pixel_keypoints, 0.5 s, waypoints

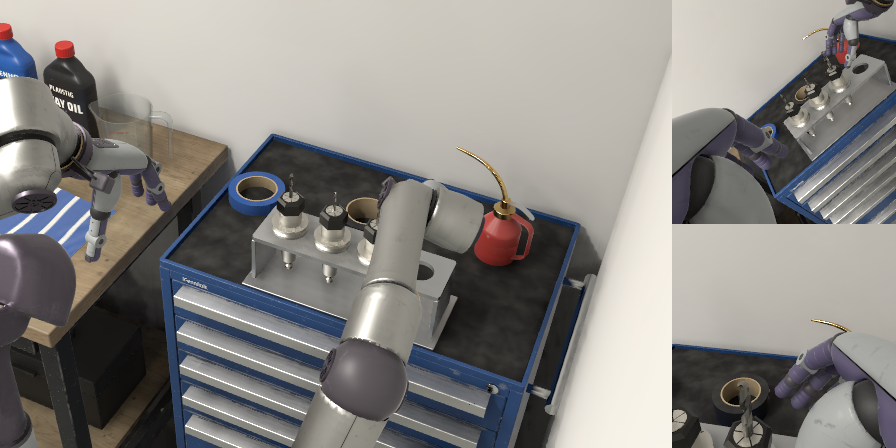R 99 -2 1432, -49 38 78, 52 -59 61, 69, tips 16 9 137, 26 94 138, 6 95 138, -16 95 134. L -270 0 1145, -5 77 64, -50 54 -68, 106, tips 17 12 136, 28 -115 137, 5 -116 138, -18 -116 134. Camera 2064, 6 -77 -64

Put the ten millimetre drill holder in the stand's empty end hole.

R585469524534533527555493519t500509500i500492500m500492500r500492500
